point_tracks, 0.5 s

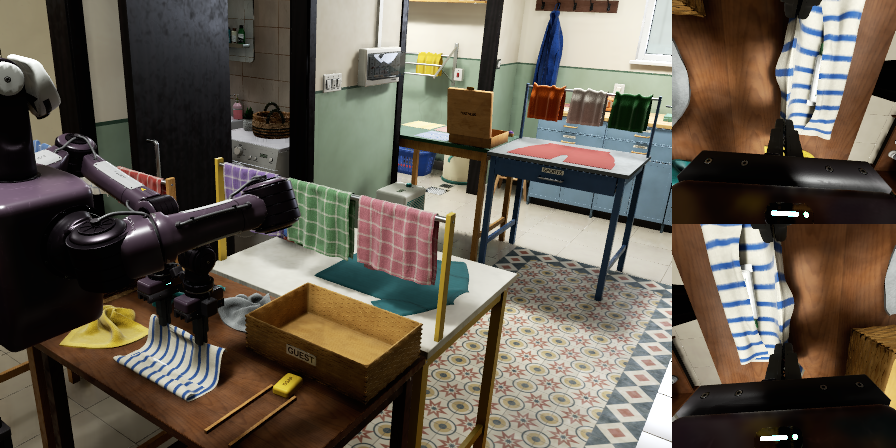R -318 270 1412, -4 94 34, 60 -25 76, 2. L -425 238 1488, -4 94 34, -60 25 -76, 2. Base. Camera 839, 3 -94 -34
0: (197.9, 291.8, 1.370)
1: (196.5, 339.5, 1.403)
2: (203.7, 335.9, 1.420)
10: (160.7, 274.8, 1.448)
11: (160.2, 320.5, 1.480)
12: (167.3, 317.2, 1.497)
base: (0.000, 0.000, 0.000)

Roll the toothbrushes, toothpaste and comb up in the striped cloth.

0: (181.6, 293.8, 1.331)
1: (180.3, 343.0, 1.363)
2: (188.2, 339.0, 1.380)
10: (144.3, 276.5, 1.408)
11: (143.7, 323.5, 1.440)
12: (151.6, 319.9, 1.457)
